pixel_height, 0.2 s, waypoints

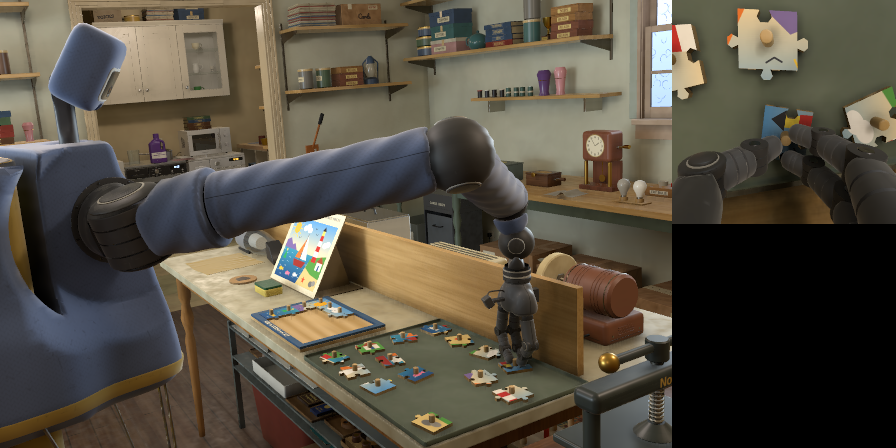R 362 623 1454, 0 100 2, -25 -2 97, 2, tips 0 -13 176, 15 14 178, -15 8 177. Base. Camera 656, -2 20 98, 100 8 0

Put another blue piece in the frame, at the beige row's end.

R517348050500501500498t500503499i500496499m500499499 B500500500
